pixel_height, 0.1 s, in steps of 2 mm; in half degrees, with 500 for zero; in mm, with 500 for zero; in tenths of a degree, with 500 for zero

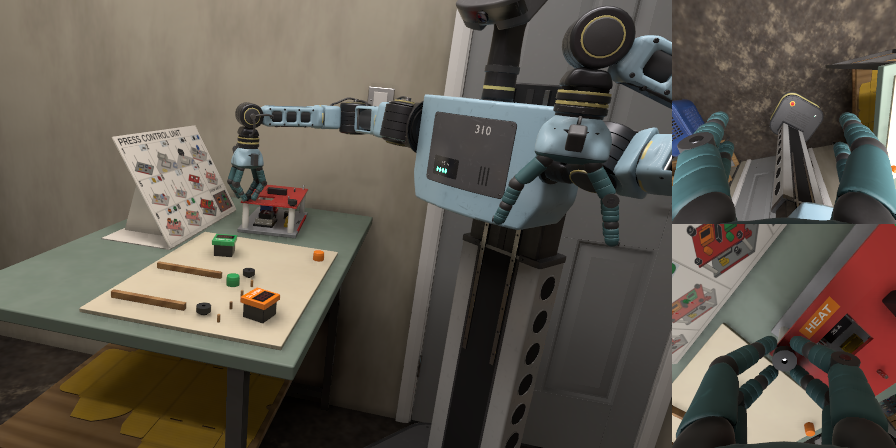R -225 326 1329, 0 100 0, 82 0 57, 13, tips 19 -15 132, 19 14 131, -19 14 131, -19 -14 131. L 297 146 597, 0 100 0, -90 0 43, 112, tips 19 66 131, 19 -66 131, -19 -66 131, -19 66 131. Base. Camera 1237, 3 28 96, 100 -9 0

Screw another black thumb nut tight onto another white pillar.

R246194456500426500500t500500500i500500500m500500500r500500500 L554221546 B500500500
